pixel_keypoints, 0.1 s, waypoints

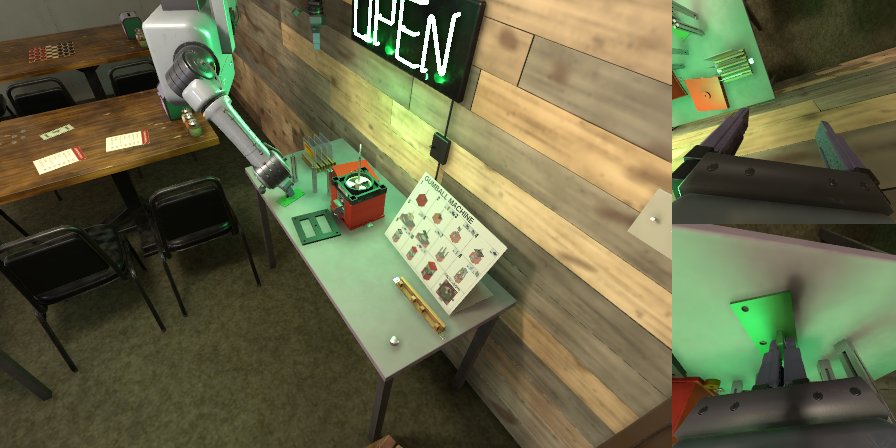R -204 -139 1726, 29 44 85, -73 -48 49, 9. L -88 -822 1767, 0 72 70, -5 -70 72, 94. Base. Camera 1854, 0 -72 -70

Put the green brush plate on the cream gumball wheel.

R442430500455453502452451498 L479186500 B500500500
